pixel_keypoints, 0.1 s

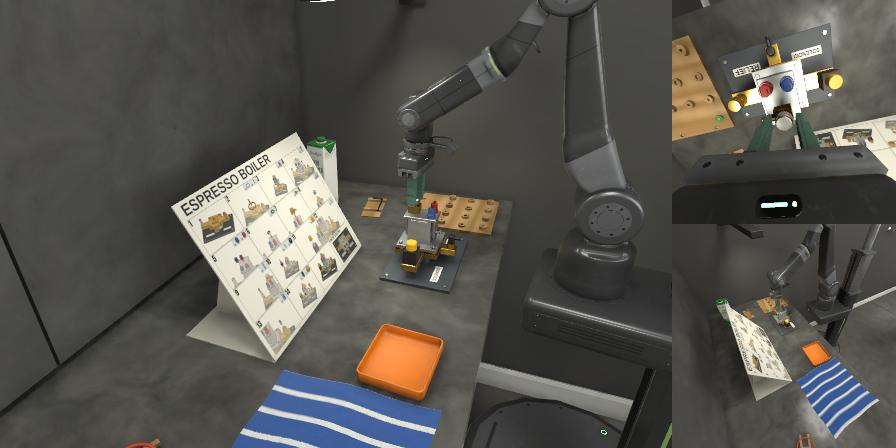R 200 -67 1162, 4 89 46, -54 41 -74, 33. Base. Camera 664, -4 -88 -46

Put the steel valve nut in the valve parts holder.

R580391500584454501571466500 B500500500
